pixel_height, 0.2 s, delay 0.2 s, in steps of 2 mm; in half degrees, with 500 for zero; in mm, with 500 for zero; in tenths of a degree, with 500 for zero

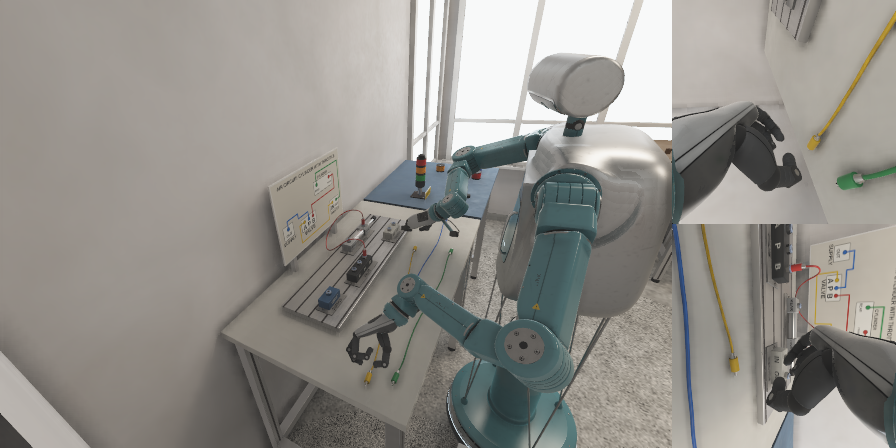R 253 647 1044, 5 77 64, -100 0 7, 13, tips 17 27 106, 17 67 108, 6 43 74. L 17 687 487, -15 77 -63, 97 0 -24, 13, tips 17 -27 107, 18 -66 107, 7 -43 74. Base. Camera 1589, -4 49 87, 100 9 0

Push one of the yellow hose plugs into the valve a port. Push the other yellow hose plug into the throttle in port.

R414238450500500500499t501500500m500500499 L367368449500500500499t501501500i500500500m500500500 B500500500
